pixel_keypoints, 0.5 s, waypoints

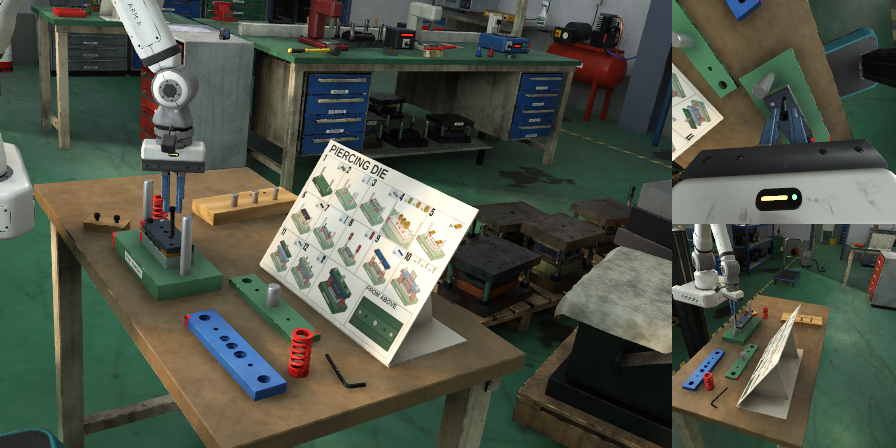R -306 -35 1332, -11 93 36, -98 -3 -21, 12. Base. Camera 652, 11 -92 -37

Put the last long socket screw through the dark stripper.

R338386503342478502331477503 B500500500
